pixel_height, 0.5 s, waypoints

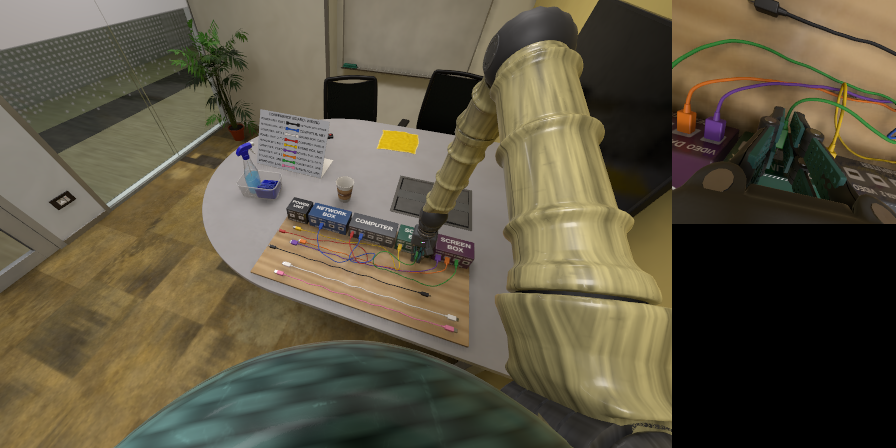R 319 819 555, 1 100 0, -94 1 34, 11. Camera 887, 0 75 66, 100 0 0

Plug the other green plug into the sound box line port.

R416252068500500500489
